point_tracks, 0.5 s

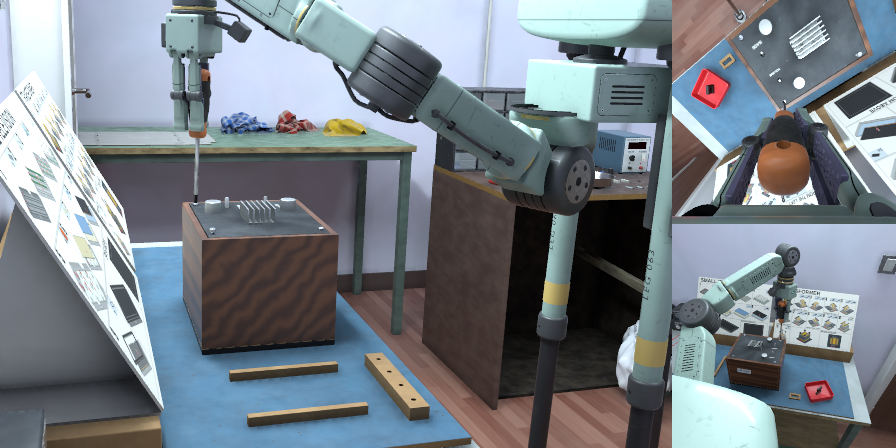R -210 -160 1205, -3 97 23, -29 21 -93, 29. Base. Camera 441, 4 -97 -24
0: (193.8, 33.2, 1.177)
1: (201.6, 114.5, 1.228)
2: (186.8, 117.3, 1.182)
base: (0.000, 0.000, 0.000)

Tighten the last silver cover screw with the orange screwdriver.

0: (193.4, 20.3, 1.172)
1: (193.4, 102.9, 1.209)
2: (194.1, 104.2, 1.190)
